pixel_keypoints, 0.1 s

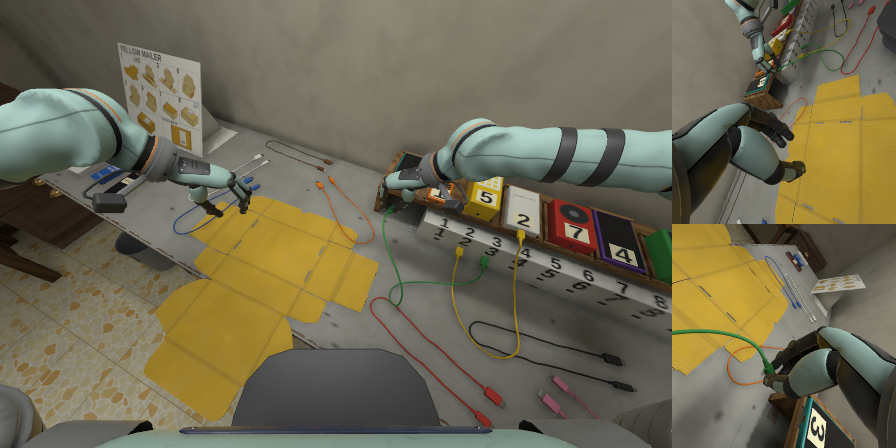R 128 -41 504, 3 54 84, -89 -37 27, 6, tips 18 30 104, 21 50 106, 6 47 105. L -195 -27 414, 0 59 81, -93 30 -21, 28, tips 13 -19 104, 20 -59 105, 5 -60 105. Base. Head 0 48. Camera 535, 0 -59 -81

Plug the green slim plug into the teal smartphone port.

R569415508561477508553472504t499517494i498490496m499491495 L362396501380483499409470502t500500500i500500500m500500500 B500500500
